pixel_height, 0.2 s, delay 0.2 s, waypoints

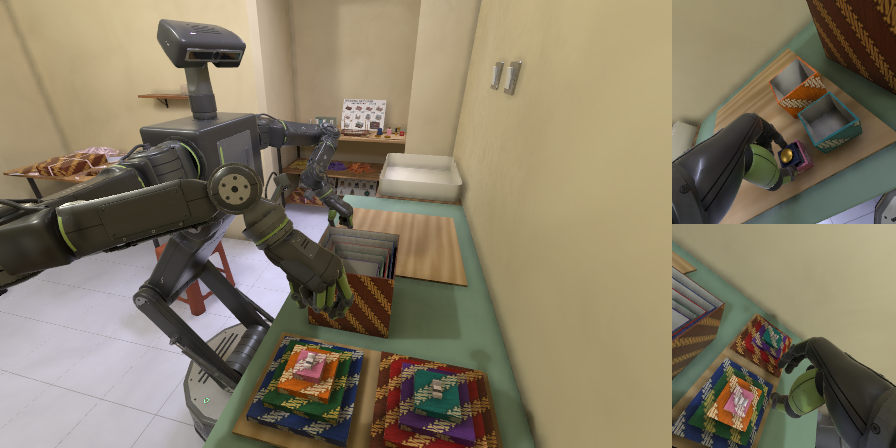R -28 344 366, -1 100 0, 97 1 -25, 38, tips 15 20 124, 24 74 126, 6 73 125, -10 40 66, -22 39 60. L 19 533 932, 0 100 -1, -97 0 24, 16, tips 15 -25 125, 15 -69 125, 7 -44 67, -10 -42 59, -22 -41 53. Base. Camera 581, 0 47 88, 100 0 0

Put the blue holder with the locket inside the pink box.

R317303238500500499500t500500500i500500500m500501500r500500500l500500500 L340231049500500500500t500501500i500499500m500500501r501501501l501501501 B500500500
